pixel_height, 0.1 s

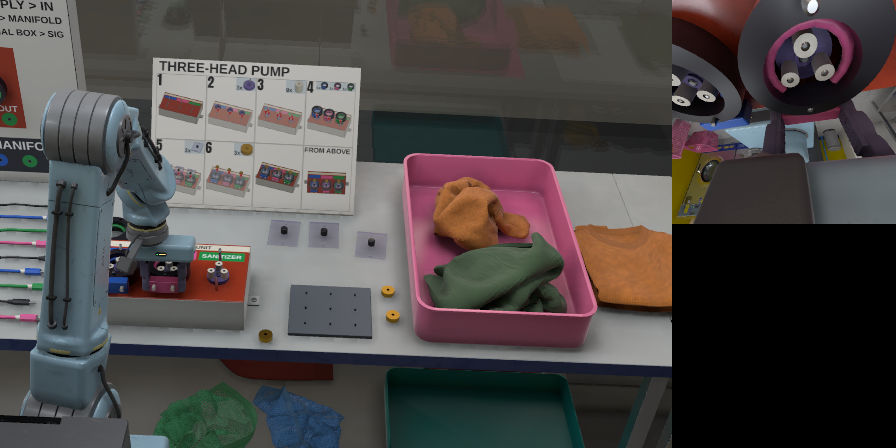R -262 1084 1217, 0 98 -18, 100 0 1, 49. Camera 1177, 3 61 79, 100 -5 0

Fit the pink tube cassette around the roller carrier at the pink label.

R149284088500500500491
